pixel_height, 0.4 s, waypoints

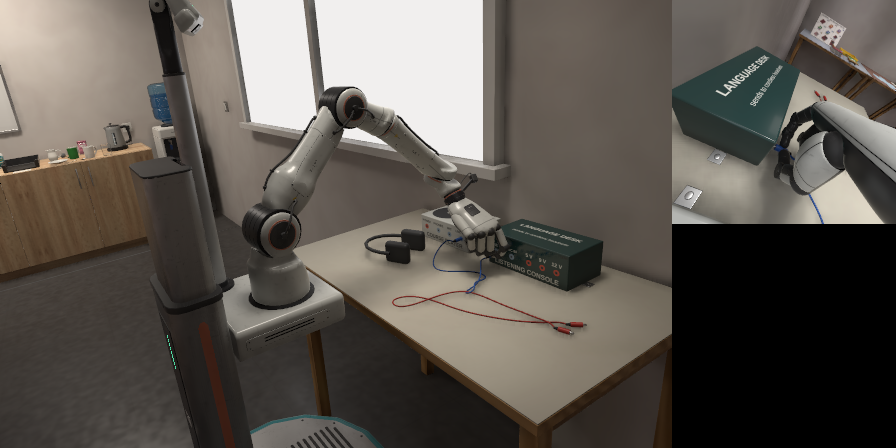R 394 626 1322, 14 99 8, 46 1 -89, 0, tips 26 63 154, 32 87 156, 9 64 89, -14 61 79, -32 59 72. Base. Camera 660, -4 34 94, 99 10 0

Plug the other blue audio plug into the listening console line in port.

R487256033500501500501t504522484i497476486m500500500r500500501l501500500 B500500500
